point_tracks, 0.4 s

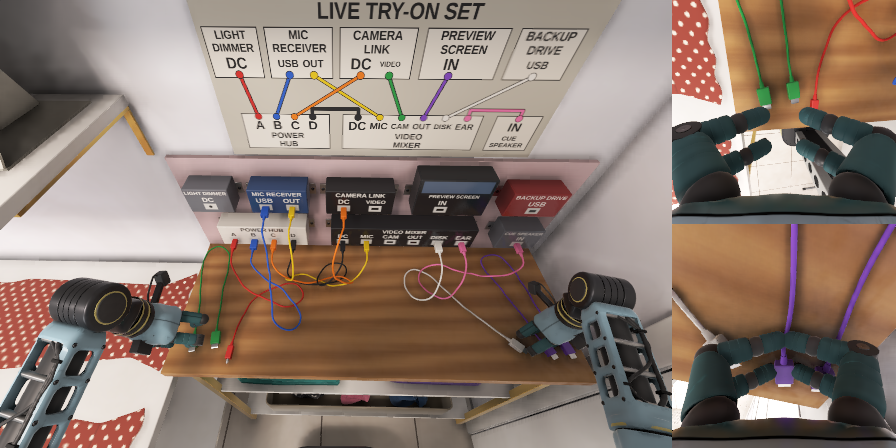R 460 269 666, 1 67 74, 94 -26 22, 0, tips 19 -5 109, 19 7 109, -19 15 108, -19 -15 108. L -301 225 586, 16 52 84, 99 -8 -14, 24, tips 19 21 110, 19 -20 109, -19 -20 109, -19 20 109. Base. Head 0 49. Camera 670, 0 -66 -75
0: (565.4, 317.6, 0.577)
1: (531.9, 341.6, 0.664)
2: (538.8, 338.5, 0.668)
3: (0.019, -0.005, 0.109)
4: (0.019, 0.007, 0.109)
5: (-0.019, 0.015, 0.108)
6: (-0.019, -0.015, 0.108)
10: (143.6, 320.2, 0.485)
11: (196.1, 334.0, 0.583)
12: (176.0, 334.5, 0.589)
13: (0.019, 0.021, 0.110)
14: (0.019, -0.020, 0.109)
15: (-0.019, -0.020, 0.109)
16: (-0.019, 0.020, 0.109)
base: (0.000, 0.000, 0.000)
head: (0.001, 0.848)

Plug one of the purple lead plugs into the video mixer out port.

0: (572.3, 312.8, 0.560)
1: (537.1, 338.1, 0.647)
2: (544.1, 335.0, 0.651)
3: (0.019, 0.004, 0.101)
4: (0.019, -0.008, 0.096)
5: (-0.019, 0.001, 0.097)
6: (-0.019, 0.000, 0.097)
10: (143.4, 320.2, 0.485)
11: (196.0, 334.0, 0.583)
12: (175.9, 334.6, 0.589)
13: (0.019, 0.021, 0.109)
